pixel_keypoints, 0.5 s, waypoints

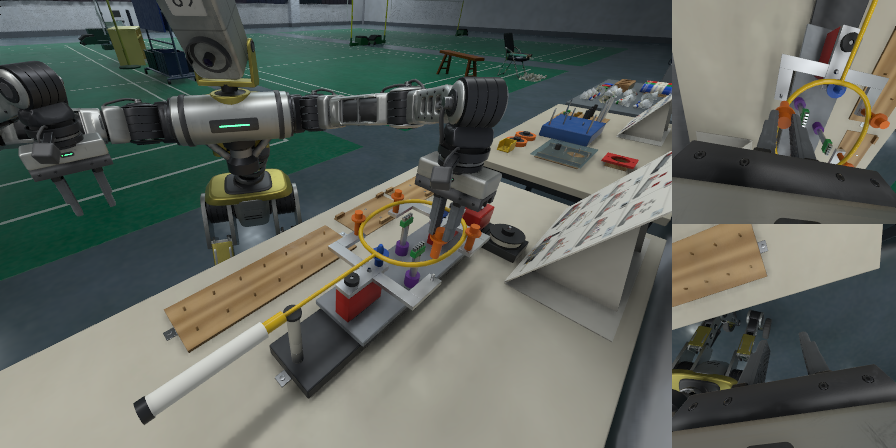R -460 -39 579, -1 81 58, -76 37 -53, 42. L 181 11 521, -1 82 58, -66 -44 61, 17. Base. Camera 559, 1 -81 -58

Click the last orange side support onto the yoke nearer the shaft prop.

R227377500 L622423512601515499611522519 B500500500
